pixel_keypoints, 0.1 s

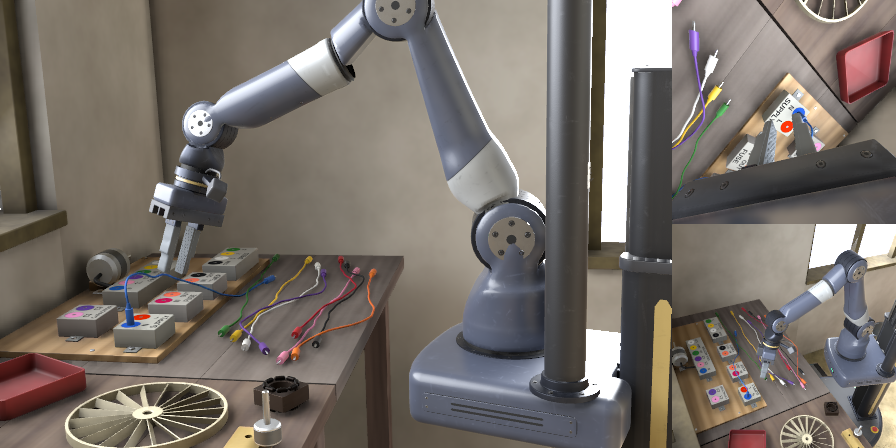R -252 64 1327, -27 96 8, -64 -11 -76, 24. Base. Camera 458, -4 -98 -20

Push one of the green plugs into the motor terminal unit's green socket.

R363447516358561508334556511 B500500500
